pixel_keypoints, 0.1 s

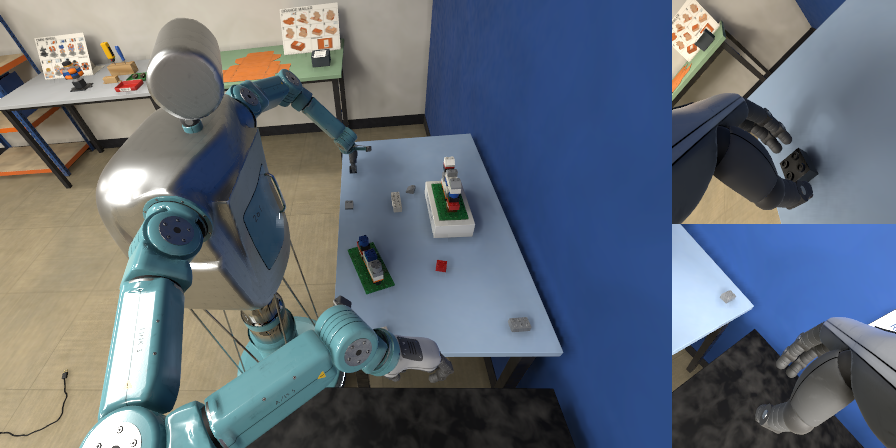R 137 264 619, 12 70 70, 99 -15 -2, 47, tips 15 16 124, 21 78 125, 4 78 125. L 76 -254 1510, 12 70 70, -3 71 -70, 48, tips 15 -15 124, 22 -78 125, 4 -78 125. Base. Camera 926, -11 -70 -70

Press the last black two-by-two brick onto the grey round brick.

R579673500556724500596716500t500500500i500500500 L514379505517420508516408502t500497500i500502500m500501500 B500500500
